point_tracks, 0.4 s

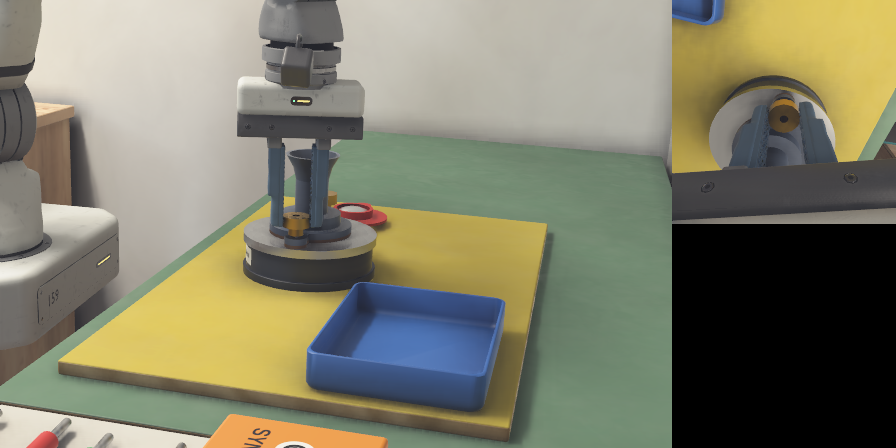R -36 -11 936, -4 96 27, -100 -2 -9, 24. Camera 325, 4 -96 -27
0: (299.8, 80.8, 0.904)
1: (319.6, 211.6, 0.938)
2: (271.5, 210.7, 0.934)

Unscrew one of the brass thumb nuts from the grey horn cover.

0: (300.1, 81.2, 0.904)
1: (324.9, 209.0, 0.949)
2: (265.9, 213.9, 0.923)
